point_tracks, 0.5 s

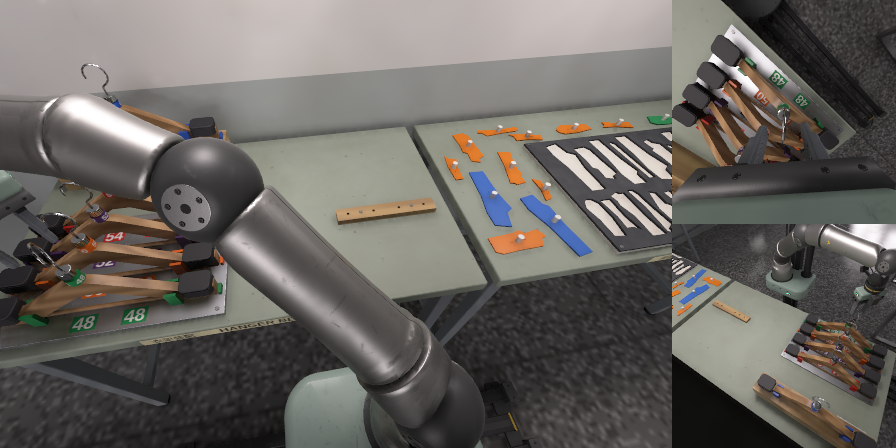R -477 36 462, 0 62 79, -55 66 -52, 46. Base. Camera 626, 0 -62 -79
0: (-51.2, 192.2, 0.368)
1: (49.7, 232.0, 0.479)
2: (3.7, 261.6, 0.445)
base: (0.000, 0.000, 0.000)

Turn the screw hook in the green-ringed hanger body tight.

0: (-45.2, 195.7, 0.373)
1: (38.0, 244.0, 0.473)
2: (24.5, 253.2, 0.462)
